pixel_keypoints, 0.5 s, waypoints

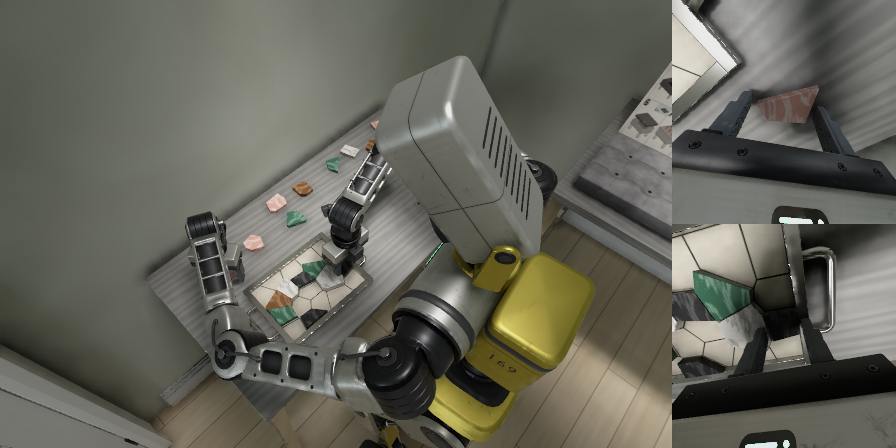R 22 102 1063, 0 58 82, 72 -57 40, 44. L -282 129 1065, 0 58 82, -99 -8 6, 78. Base. Camera 1766, 0 -58 -82

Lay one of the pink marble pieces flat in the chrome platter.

R510520498499570499517547499 L377536499374572498402576499 B500500500
